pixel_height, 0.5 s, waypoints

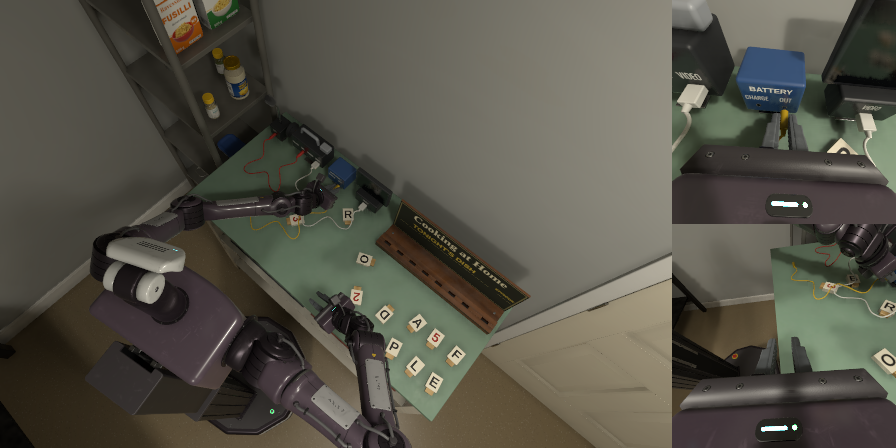R -33 1236 305, -58 59 57, 70 0 71, 21. L 24 1342 750, 53 59 61, 75 0 -66, 11. Base. Camera 1389, 2 91 41, 100 -2 0

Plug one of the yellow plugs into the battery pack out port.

R316298153500500500500 L336185048500500500489 B500500500
